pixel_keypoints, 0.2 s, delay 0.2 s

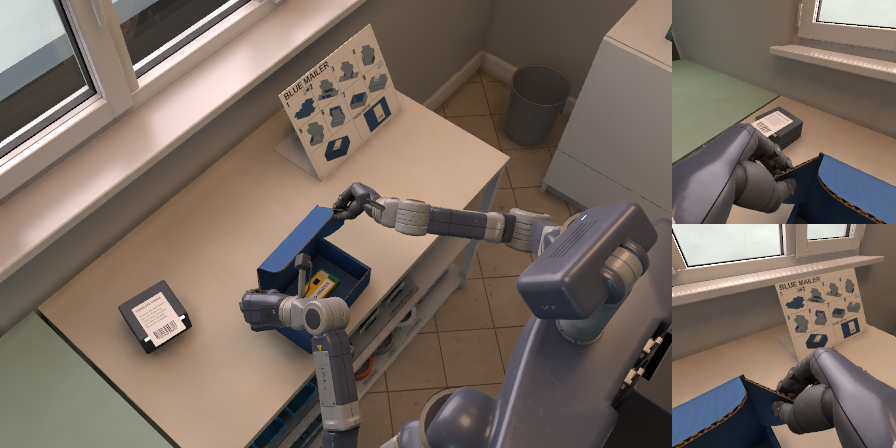R 3 -24 1561, -65 44 62, -6 -85 53, 0, tips 15 40 124, 21 52 125, 3 53 125, -13 52 122, -27 50 110. L -163 151 1440, -15 -9 98, 98 -12 14, 0, tips 15 -38 124, 22 -51 125, 4 -52 124, -13 -51 122, -28 -49 109. Base. Camera 1458, 1 -56 -83

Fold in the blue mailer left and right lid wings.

R536475489499510493500498493t502520491i499490496m501496498r501494497l500501500 L447617510443599508433602507t502481493i498511495m500503499r501505498l500500500 B500500500
